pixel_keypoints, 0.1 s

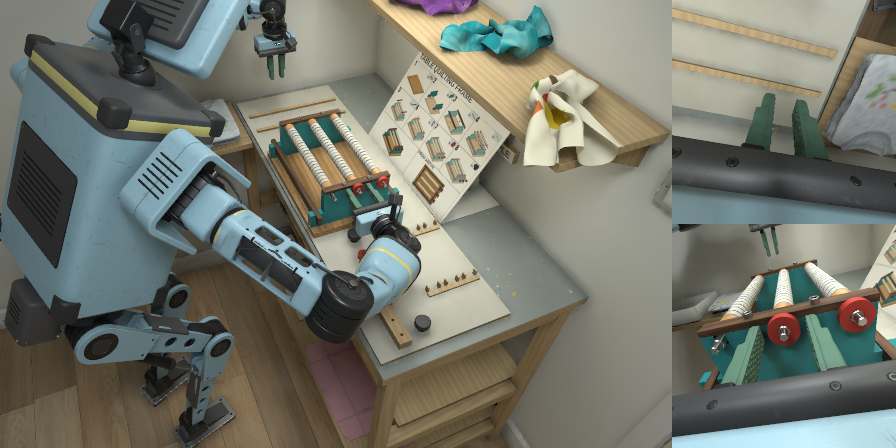R 58 -79 1306, -41 -66 63, 91 -27 30, 44. L -177 -447 1585, -4 70 71, -91 27 -31, 20. Base. Camera 992, 3 -70 -71

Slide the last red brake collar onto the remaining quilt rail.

R545499499 L438218500 B500500500
